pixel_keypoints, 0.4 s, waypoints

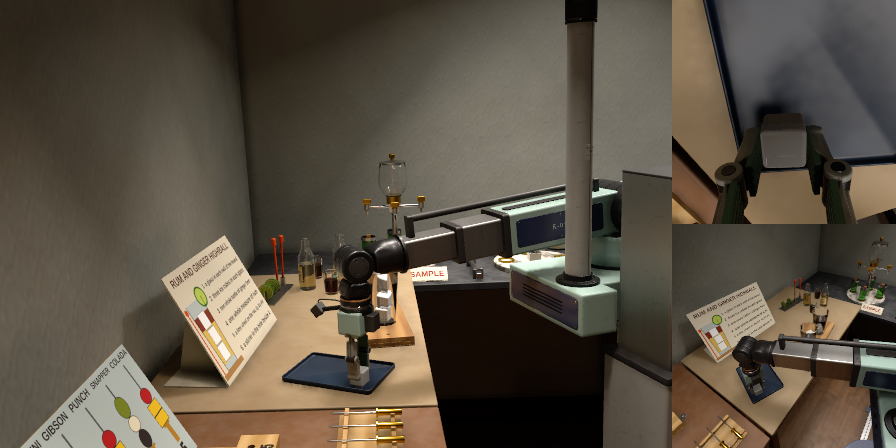R 48 303 1420, 6 98 20, 47 -20 86, 32. Base. Camera 614, -6 -98 -20

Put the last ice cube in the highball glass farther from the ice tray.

R515595512513681516522671509 B500500500
